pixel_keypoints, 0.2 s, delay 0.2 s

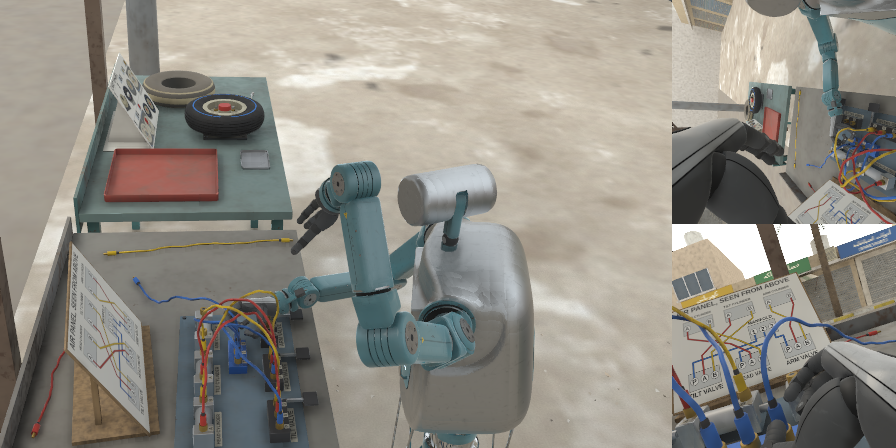R -252 283 2017, -36 75 -56, -92 -38 9, 13, tips 18 27 106, 17 67 107, 7 43 74. L -66 21 1505, -64 66 40, -13 43 -90, 96, tips 15 12 123, 21 -106 124, 4 -106 125. Base. Camera 2153, 7 -87 -49

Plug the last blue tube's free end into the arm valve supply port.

R420563496411629511397621510t500500500i500500500m500500499 L504452500 B500500500
